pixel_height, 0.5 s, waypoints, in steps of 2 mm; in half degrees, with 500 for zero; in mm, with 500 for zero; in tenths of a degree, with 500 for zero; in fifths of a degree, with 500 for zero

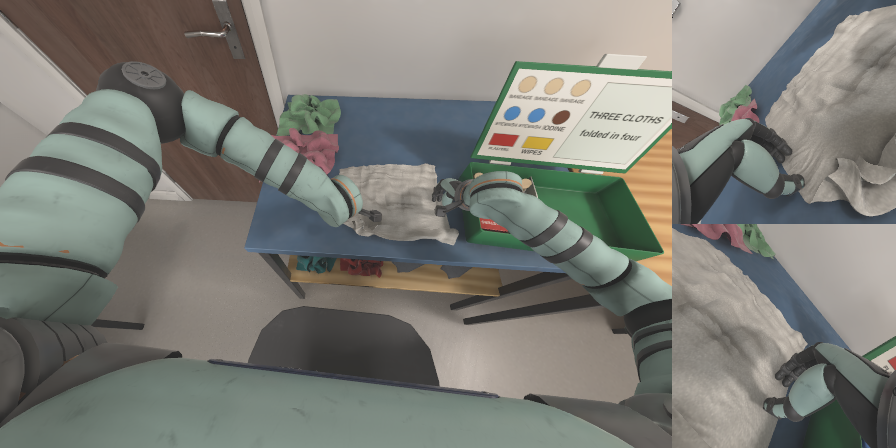R 266 508 326, 0 100 0, 1 0 100, 26, tips 13 20 105, 18 58 106, 4 58 105. L 11 506 316, 0 100 0, -2 0 -100, 27, tips 12 -19 104, 18 -59 105, 3 -59 105. Base. Head 6 54. Camera 1341, -1 88 47, 100 1 0

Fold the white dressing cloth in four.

R437204414499500500502t500499500i500501499m499501500 L344208415499498500499t500499500i500501500m501500500 B500500500
